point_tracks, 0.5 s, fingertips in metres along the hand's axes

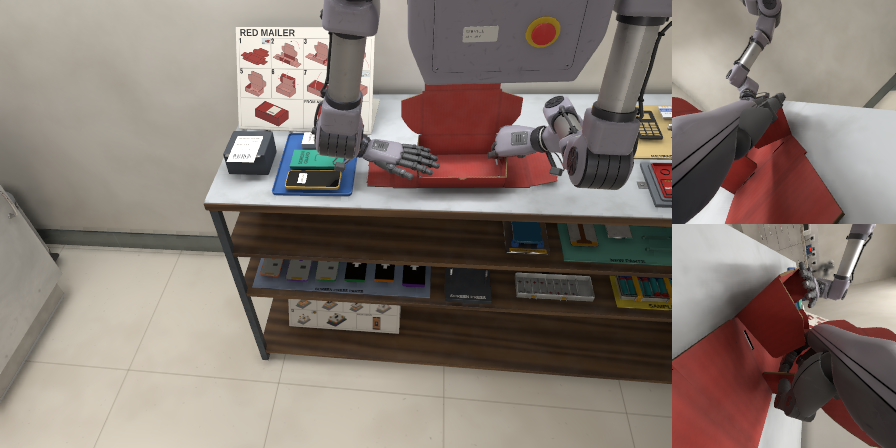R 443 -187 1475, 0 6 100, -100 -5 0, 0, tips 15 36 108, 21 48 109, 5 45 63, -12 43 56, -28 40 51. L 184 -116 1476, 55 64 54, -76 13 63, 29, tips 56 -104 74, 30 -143 97, 5 -154 102, -20 -144 98, -44 -122 85. Base. Camera 987, -9 -70 -71
0: (513.8, 144.5, 1.355)
1: (503.0, 153.9, 1.475)
2: (495.6, 153.5, 1.475)
3 thumb: (0.015, 0.036, 0.108)
4 index: (0.021, 0.048, 0.109)
5 middle: (0.005, 0.045, 0.063)
6 ring: (-0.012, 0.043, 0.056)
7 little: (-0.028, 0.040, 0.051)
10: (380.6, 148.5, 1.411)
11: (395.6, 181.7, 1.492)
12: (411.0, 178.3, 1.460)
13 thumb: (0.056, -0.104, 0.074)
14 index: (0.030, -0.143, 0.097)
15 middle: (0.005, -0.154, 0.102)
16 ring: (-0.020, -0.144, 0.098)
17 little: (-0.044, -0.122, 0.085)
base: (0.000, 0.000, 0.000)

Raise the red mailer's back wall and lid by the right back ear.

0: (513.7, 145.0, 1.356)
1: (502.9, 154.4, 1.475)
2: (495.5, 154.0, 1.475)
3 thumb: (0.022, 0.057, 0.097)
4 index: (0.020, 0.026, 0.084)
6 ring: (-0.012, 0.042, 0.056)
7 little: (-0.028, 0.041, 0.051)
10: (382.0, 142.7, 1.441)
11: (396.4, 175.6, 1.521)
12: (411.5, 172.3, 1.491)
13 thumb: (0.056, -0.105, 0.074)
14 index: (0.031, -0.142, 0.098)
16 ring: (-0.021, -0.144, 0.097)
17 little: (-0.044, -0.122, 0.086)
